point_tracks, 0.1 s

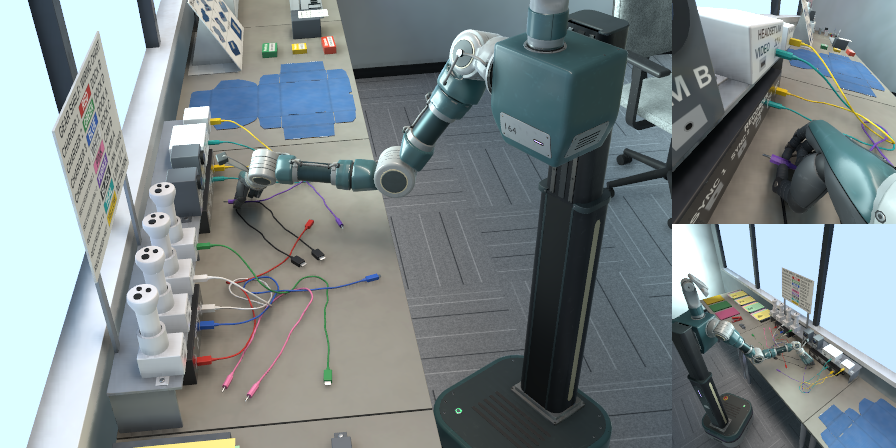R -264 -52 2125, -39 76 52, -1 -57 82, 1, tips 18 35 106, 19 56 108, 7 45 62, -10 43 56, -22 42 51. Base. Camera 1168, -5 -82 -57
0: (250.3, 167.2, 2.063)
1: (234.8, 205.6, 2.117)
2: (235.5, 201.3, 2.134)
3: (0.018, 0.035, 0.106)
4: (0.019, 0.056, 0.108)
5: (0.007, 0.045, 0.062)
6: (-0.010, 0.043, 0.056)
7: (-0.022, 0.042, 0.051)
base: (0.000, 0.000, 0.000)

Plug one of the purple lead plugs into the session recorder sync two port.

0: (246.3, 167.1, 2.062)
1: (230.9, 205.5, 2.116)
2: (231.6, 201.4, 2.132)
3: (0.020, 0.043, 0.102)
4: (0.020, 0.048, 0.104)
5: (0.007, 0.045, 0.063)
6: (-0.011, 0.043, 0.056)
7: (-0.021, 0.042, 0.051)
